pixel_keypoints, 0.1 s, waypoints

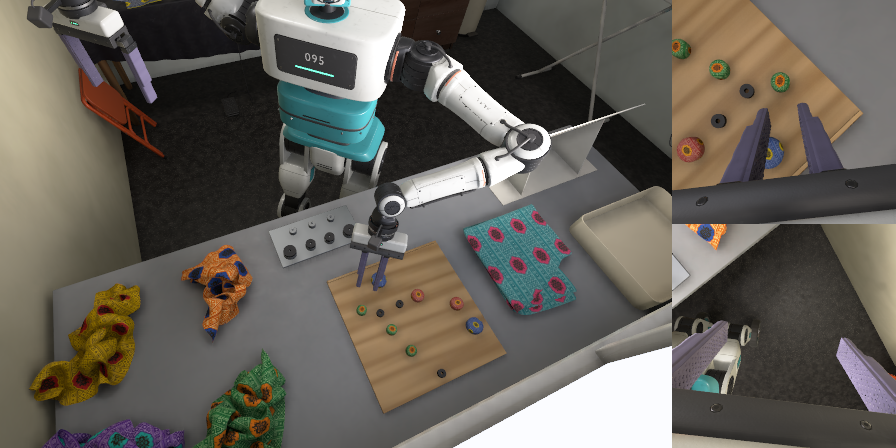R -466 -299 779, -4 52 85, -94 -31 14, 128. L 83 155 940, -14 81 57, -97 -22 8, 33. Base. Camera 954, 5 -52 -85

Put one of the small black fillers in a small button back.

R258215500 L553564482533612482553619483 B500500500
